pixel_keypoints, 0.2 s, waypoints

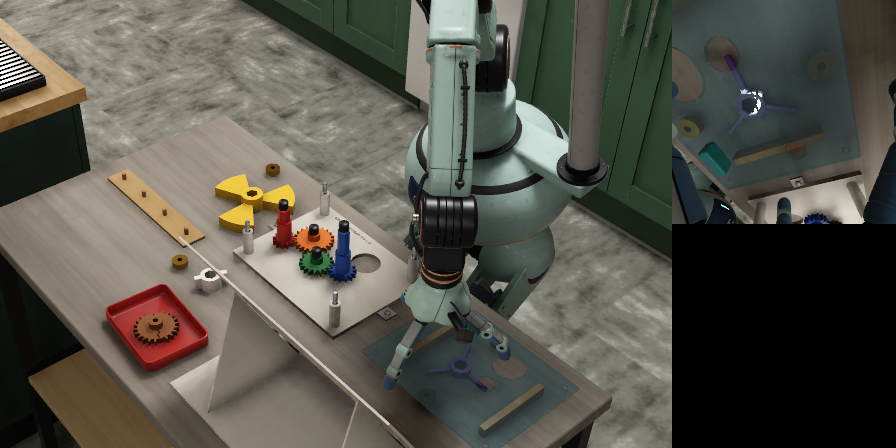R 146 190 1508, -2 78 63, -98 -14 14, 142, tips 0 -106 130, 92 53 131, -92 53 131. Base. Camera 1115, 2 -78 -63

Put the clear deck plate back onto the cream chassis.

R601609507647707506543683506t500500500i500500500m500500500 B500500500
